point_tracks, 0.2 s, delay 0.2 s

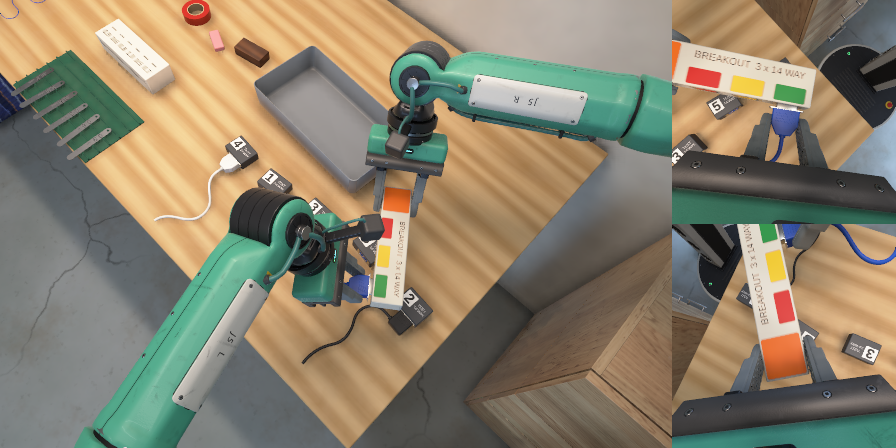R 94 -30 743, -9 81 58, -98 -17 8, 46. L 26 86 681, 46 42 78, -12 90 -41, 30. Camera 799, 2 -41 -91
0: (408.3, 133.9, 0.674)
1: (415.5, 207.5, 0.741)
2: (374.1, 200.7, 0.746)
10: (311.6, 252.1, 0.587)
11: (351.5, 299.5, 0.671)
12: (355.0, 266.5, 0.691)

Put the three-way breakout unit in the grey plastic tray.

0: (409.8, 133.9, 0.672)
1: (408.7, 208.1, 0.738)
2: (374.9, 199.1, 0.745)
10: (317.2, 252.1, 0.589)
11: (358.5, 289.4, 0.677)
12: (359.9, 276.1, 0.686)
